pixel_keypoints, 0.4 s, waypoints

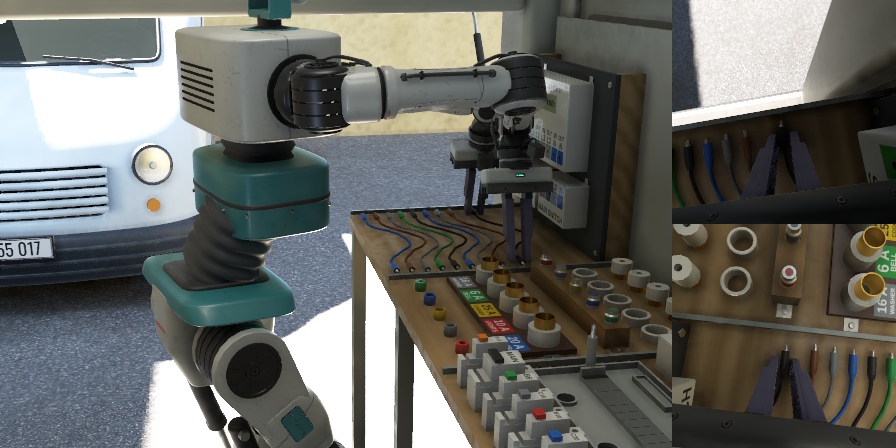R 353 58 1599, 3 100 2, -99 4 -10, 18. L 318 -36 1909, -2 84 54, 99 -4 11, 18. Base. Camera 540, -1 -96 -29

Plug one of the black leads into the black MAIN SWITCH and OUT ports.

R678451500686543499676544500 L642408500640476499632477500 B500500500
